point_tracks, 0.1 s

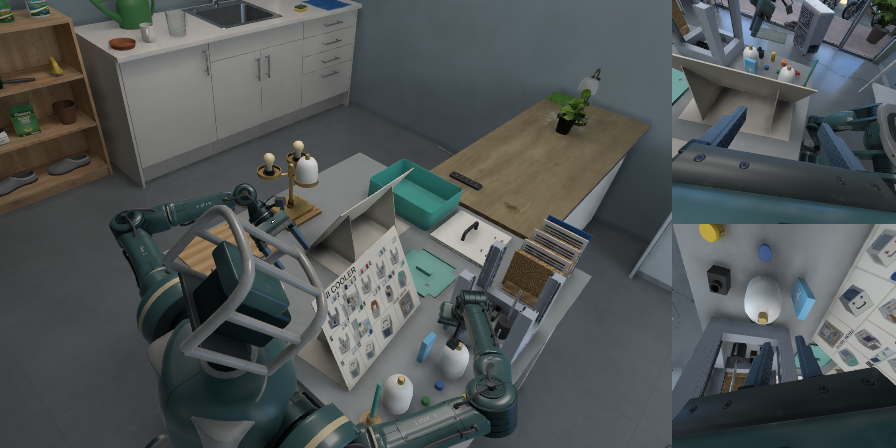R 322 281 1279, 2 46 89, -97 -21 13, 32. L -117 87 1276, 62 78 2, -58 48 -66, 99. Base. Camera 1193, 8 -77 -63
0: (462.8, 313.4, 1.172)
1: (462.6, 328.2, 1.276)
2: (443.6, 323.6, 1.282)
10: (264.6, 220.5, 1.273)
11: (277.8, 266.8, 1.236)
12: (305.8, 243.8, 1.315)
base: (0.000, 0.000, 0.000)

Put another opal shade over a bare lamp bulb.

0: (469.2, 318.9, 1.190)
1: (468.3, 331.8, 1.295)
2: (449.5, 327.6, 1.301)
10: (264.7, 220.4, 1.273)
11: (277.8, 266.8, 1.236)
12: (305.8, 243.7, 1.315)
